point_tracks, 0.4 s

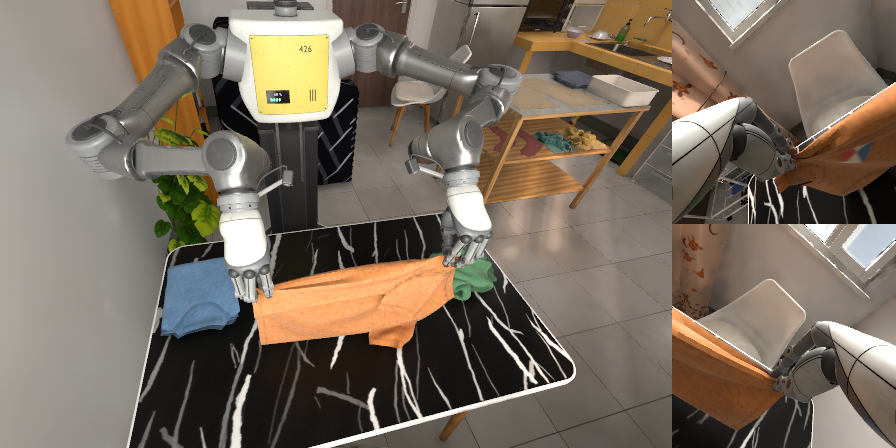R -131 116 559, -2 78 63, 23 61 -76, 0, tips 17 43 134, 26 56 136, 2 54 135, -11 49 130. L 230 70 632, -3 78 62, -23 -61 76, 0, tips 16 -38 135, 26 -53 135, 8 -55 137, -11 -51 132. Base. Camera 1461, 4 -74 -67
0: (251.5, 237.8, 0.484)
1: (261.0, 284.3, 0.566)
2: (261.5, 293.0, 0.551)
3: (0.017, 0.043, 0.134)
4: (0.026, 0.056, 0.136)
5: (0.002, 0.054, 0.135)
6: (-0.011, 0.049, 0.130)
10: (466.9, 209.5, 0.557)
11: (447.3, 254.6, 0.639)
12: (452.4, 261.5, 0.624)
13: (0.016, -0.038, 0.135)
14: (0.026, -0.053, 0.135)
15: (0.008, -0.055, 0.137)
16: (-0.011, -0.051, 0.132)
base: (0.000, 0.000, 0.000)

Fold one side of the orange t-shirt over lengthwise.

0: (253.3, 237.2, 0.529)
1: (261.9, 282.2, 0.609)
2: (262.4, 290.0, 0.593)
3: (0.023, 0.087, 0.107)
4: (0.019, 0.030, 0.122)
5: (0.006, 0.042, 0.127)
6: (-0.011, 0.052, 0.132)
10: (452.5, 211.3, 0.603)
11: (436.7, 254.6, 0.682)
12: (441.3, 260.9, 0.666)
13: (0.023, -0.087, 0.108)
14: (0.017, -0.027, 0.121)
15: (0.005, -0.037, 0.127)
16: (-0.011, -0.052, 0.132)
